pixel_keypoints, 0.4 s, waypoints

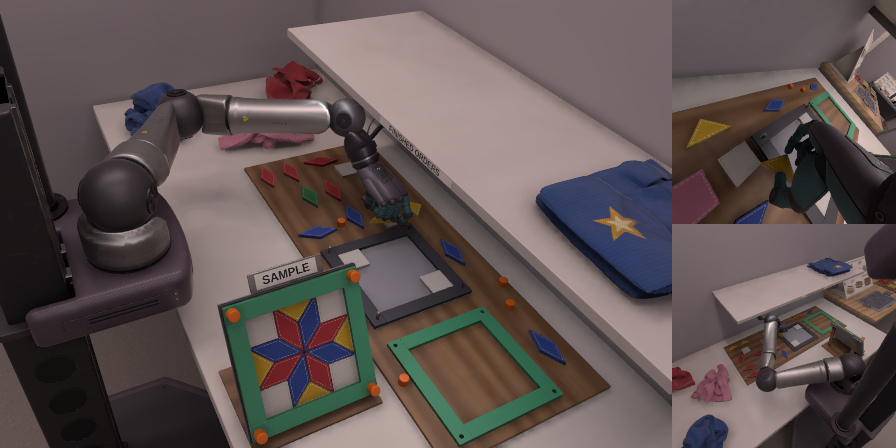R 106 -11 1276, -6 77 64, 77 44 -46, 17, tips 17 24 107, 17 68 108, 6 45 64, -10 43 57, -22 41 52. Base. Camera 851, 7 -77 -64

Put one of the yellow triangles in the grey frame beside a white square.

R550450471540514471546524473t500504499i500495498m500500500r500499500l500500501 B499500500
